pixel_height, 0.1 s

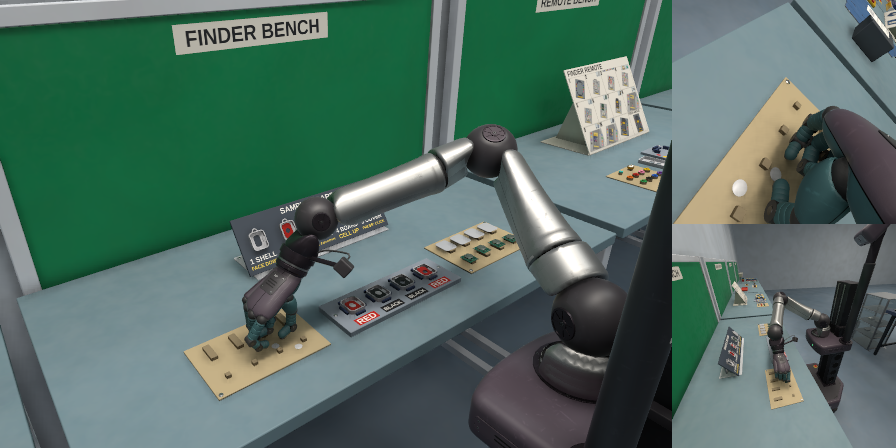R -120 614 735, -4 100 4, -73 0 -68, 11, tips 17 29 106, 17 66 108, 6 43 74, -10 40 66, -21 39 59. Base. Camera 625, -1 46 89, 100 1 0

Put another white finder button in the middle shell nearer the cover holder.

R273347001500500500497t500502500i500498499m500500499r500501500l500500500 B500500500
